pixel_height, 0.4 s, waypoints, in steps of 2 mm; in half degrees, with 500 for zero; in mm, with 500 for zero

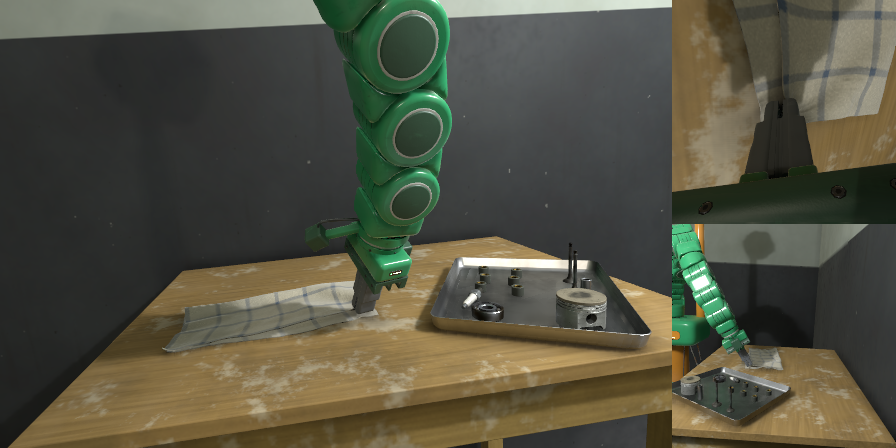R 24 215 554, -21 86 46, -35 -50 79, 2. Camera 985, -1 16 99, 100 8 0

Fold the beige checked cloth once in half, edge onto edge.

R367304385500500500503
